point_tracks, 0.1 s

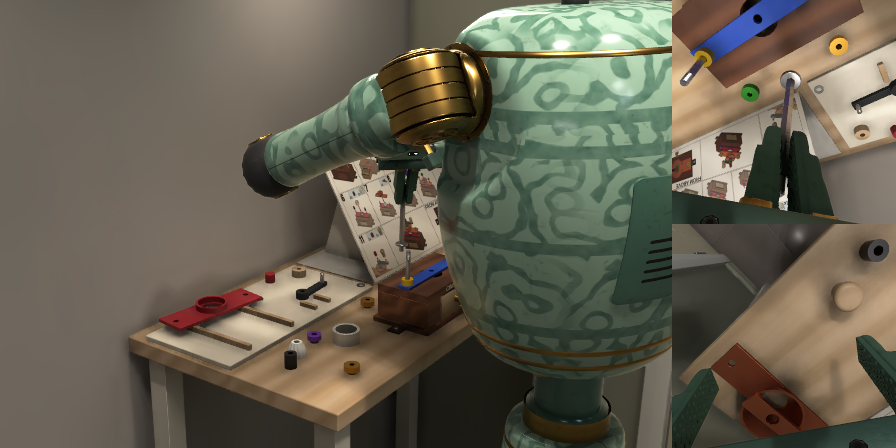R 392 -26 1892, 0 94 33, -92 13 -37, 106. L 118 -49 1672, -6 77 63, -99 5 -15, 7. Base. Camera 697, 0 -95 -32
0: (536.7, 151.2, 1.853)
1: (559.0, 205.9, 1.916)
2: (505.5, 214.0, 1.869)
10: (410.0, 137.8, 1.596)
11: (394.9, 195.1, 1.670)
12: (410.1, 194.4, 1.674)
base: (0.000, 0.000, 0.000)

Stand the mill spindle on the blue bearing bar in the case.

0: (536.6, 151.2, 1.853)
1: (558.9, 205.8, 1.916)
2: (505.4, 214.0, 1.869)
10: (435.0, 139.1, 1.575)
11: (420.0, 197.7, 1.647)
12: (431.0, 196.9, 1.651)
